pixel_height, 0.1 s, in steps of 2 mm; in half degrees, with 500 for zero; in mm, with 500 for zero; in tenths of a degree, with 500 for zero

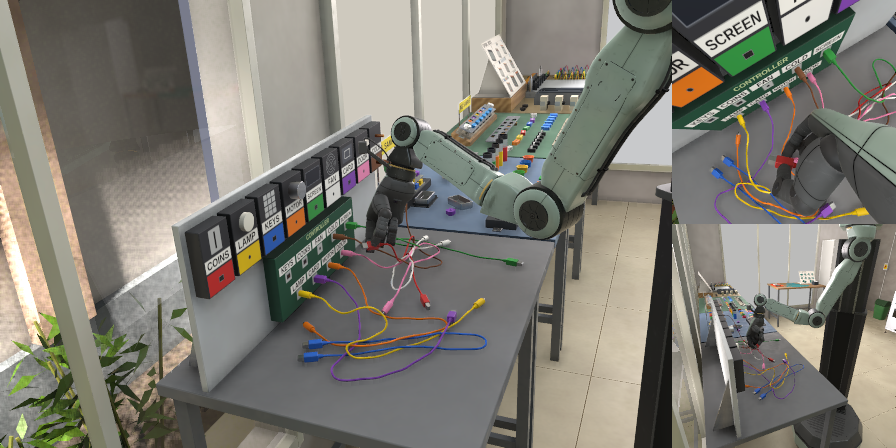R 37 550 1239, -24 62 -75, -21 72 66, 1, tips 22 42 129, 24 69 132, 8 54 76, -14 52 67. Base. Camera 1550, -3 36 93, 100 8 0

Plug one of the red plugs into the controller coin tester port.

R359243507479522495499t503518490i504482489m500500500r500500500 B500500500
